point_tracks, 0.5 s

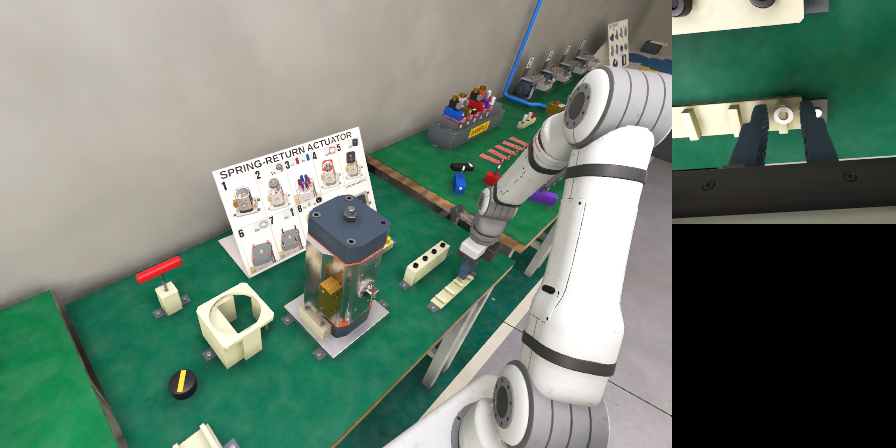R 344 124 961, -8 76 65, 73 -39 56, 26. Base. Camera 1451, 8 -76 -65
0: (481.1, 236.6, 0.883)
1: (460.8, 274.1, 0.948)
2: (470.0, 266.1, 0.974)
base: (0.000, 0.000, 0.000)

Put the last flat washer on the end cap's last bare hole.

0: (481.0, 236.8, 0.884)
1: (462.3, 272.8, 0.953)
2: (468.3, 267.5, 0.969)
